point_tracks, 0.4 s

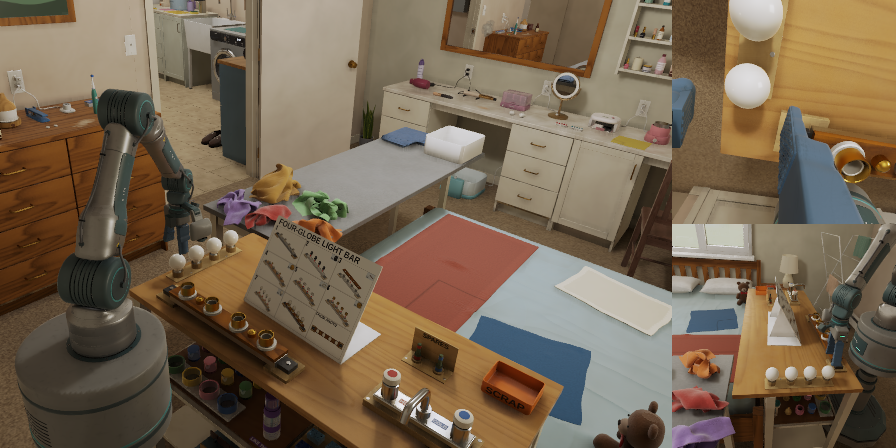R -503 84 1773, -6 89 46, 72 36 -59, 73. Base. Camera 1863, 7 -88 -46
0: (179.1, 215.9, 1.718)
1: (173.8, 243.1, 1.801)
2: (189.6, 254.1, 1.746)
base: (0.000, 0.000, 0.000)

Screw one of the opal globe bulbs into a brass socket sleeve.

0: (177.0, 215.3, 1.737)
1: (170.6, 242.4, 1.817)
2: (188.4, 252.7, 1.768)
